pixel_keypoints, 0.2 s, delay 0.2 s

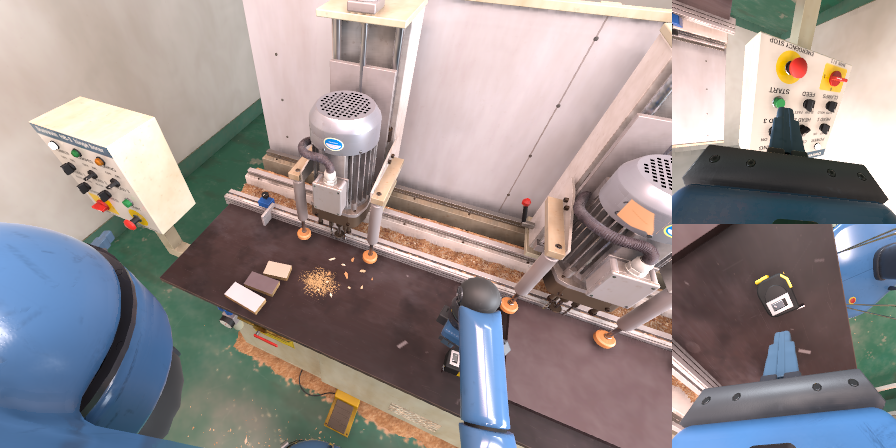R 277 288 777, 0 66 75, -60 60 -53, 0. L -625 36 860, -3 -61 79, -100 2 -2, 0. Base. Head 24 49. Camera 1715, 0 -66 -75

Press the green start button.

R624639506611665505608675505 L246564507270517506277517506 B509542498 E499500
